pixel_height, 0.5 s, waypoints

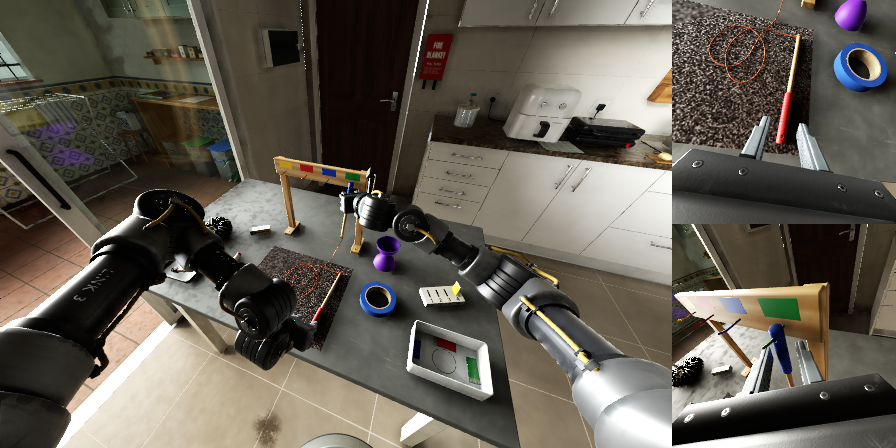R 47 395 609, -24 35 91, 97 4 24, 32. L -82 598 291, 26 79 56, 91 0 -42, 37. Base. Camera 662, 0 65 76, 100 0 0

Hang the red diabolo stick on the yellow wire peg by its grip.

R363205277500500500528 B500500500
